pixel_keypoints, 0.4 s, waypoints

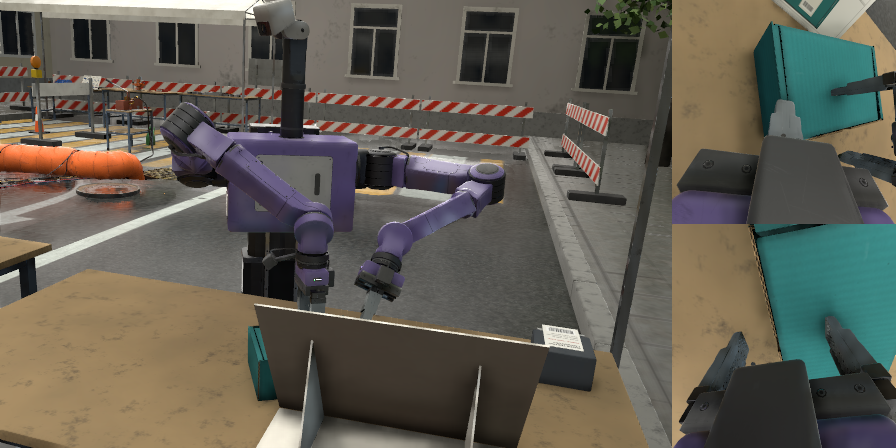R -55 206 1255, -5 98 21, 29 21 -93, 94. L 62 204 1258, -35 81 -47, -90 -43 -7, 0. Base. Camera 1388, 6 -97 -25

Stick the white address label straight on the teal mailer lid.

R476533489468601491481630490 L571540499550613511574622509 B500500500
